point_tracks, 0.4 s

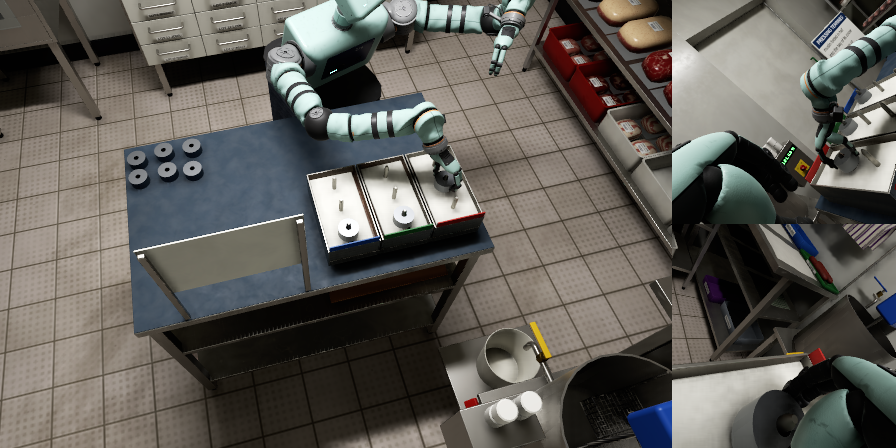R 306 -124 1371, -1 51 86, 70 62 -36, 48, tips 12 9 105, 18 69 105, 3 69 105. L 436 -429 1357, -14 81 57, 28 -52 81, 24, tips 12 -21 105, 18 -57 105, 4 -57 105. Base. Camera 2075, 0 -50 -87
0: (453.4, 151.9, 1.268)
1: (434.7, 171.9, 1.383)
2: (453.6, 186.1, 1.359)
3: (0.012, 0.009, 0.105)
4: (0.018, 0.069, 0.105)
5: (0.003, 0.069, 0.105)
10: (507.1, 23.1, 1.288)
11: (492.7, 66.2, 1.374)
12: (492.3, 70.4, 1.339)
13: (0.012, -0.021, 0.105)
14: (0.018, -0.057, 0.105)
15: (0.004, -0.057, 0.105)
base: (0.000, 0.000, 0.000)

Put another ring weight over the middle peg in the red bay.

0: (452.5, 153.5, 1.275)
1: (436.1, 174.8, 1.388)
2: (450.7, 185.8, 1.369)
3: (0.013, 0.040, 0.097)
4: (0.017, 0.049, 0.101)
5: (0.005, 0.056, 0.102)
10: (507.0, 23.0, 1.288)
11: (492.7, 66.1, 1.374)
12: (492.2, 70.3, 1.339)
13: (0.013, -0.022, 0.105)
